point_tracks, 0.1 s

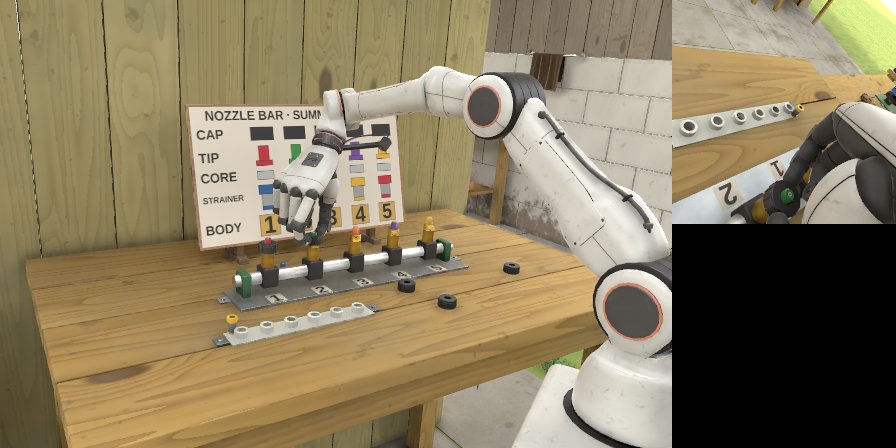R -51 38 1173, -9 96 27, -44 21 -87, 16, tips 25 40 155, 24 93 157, 8 62 105, -14 57 93, -31 56 84. Base. Camera 467, 5 -96 -29
0: (314.4, 183.6, 1.141)
1: (314.1, 239.6, 1.189)
2: (305.5, 243.8, 1.157)
3: (0.025, 0.040, 0.155)
4: (0.024, 0.093, 0.157)
5: (0.008, 0.062, 0.105)
6: (-0.014, 0.057, 0.093)
7: (-0.031, 0.056, 0.084)
base: (0.000, 0.000, 0.000)

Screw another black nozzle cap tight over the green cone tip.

0: (314.2, 184.1, 1.141)
1: (313.5, 241.2, 1.182)
2: (306.9, 243.2, 1.166)
3: (0.025, 0.045, 0.153)
4: (0.025, 0.087, 0.154)
5: (0.009, 0.062, 0.100)
6: (-0.014, 0.057, 0.089)
7: (-0.030, 0.057, 0.080)
